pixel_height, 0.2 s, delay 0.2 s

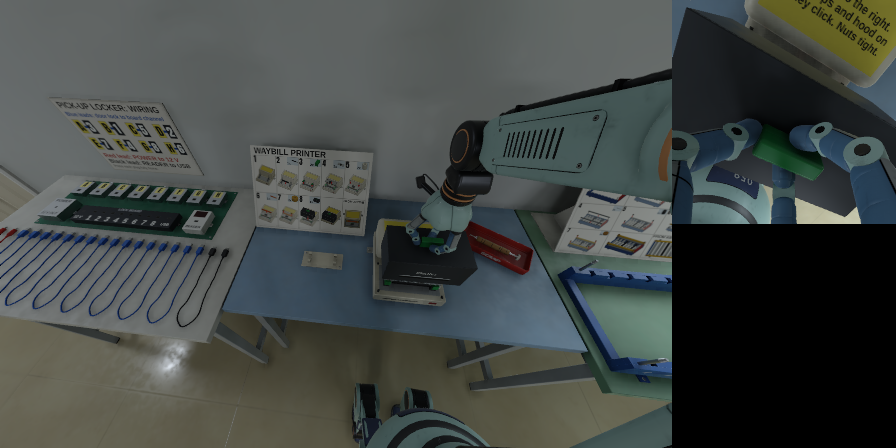R 223 441 302, 0 100 0, 99 0 -11, 22, tips 0 -27 145, 12 7 146, -14 8 146. Base. Camera 692, 0 78 63, 100 0 0

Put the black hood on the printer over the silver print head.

R425246225500501500485t500514494i480491487m522490486 B500500500
